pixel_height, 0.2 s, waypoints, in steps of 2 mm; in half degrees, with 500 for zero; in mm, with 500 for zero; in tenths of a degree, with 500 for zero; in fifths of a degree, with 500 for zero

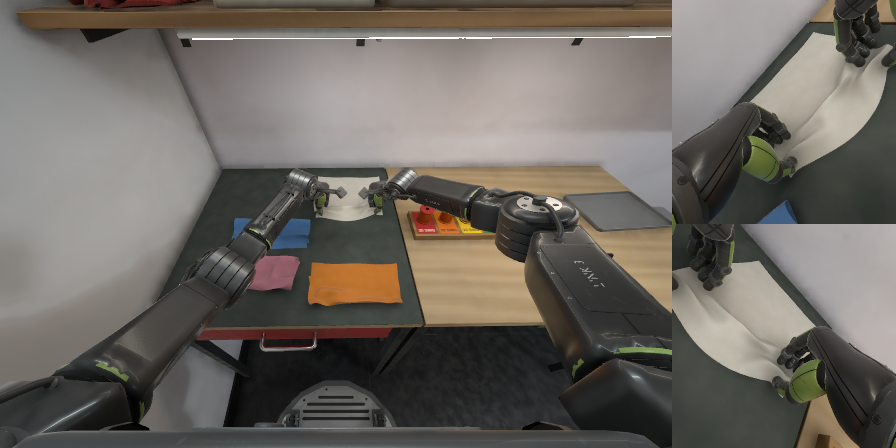R 135 580 583, -1 100 4, -25 -4 97, 19, tips 16 32 123, 21 65 125, 4 67 125, -13 64 122, -27 66 109. L -47 579 581, 1 100 3, -24 3 -97, 27, tips 15 -26 124, 21 -68 125, 4 -68 125, -13 -65 121, -27 -68 109. Base. Head 0 49. Camera 1415, 0 75 66, 100 0 0

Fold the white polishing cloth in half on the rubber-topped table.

R374207417500500500505t499495502i500502501m500500500r500503500l500503500 L321207416500500500490t501491498i500505498m500504499r500503501l499503500 B500500500
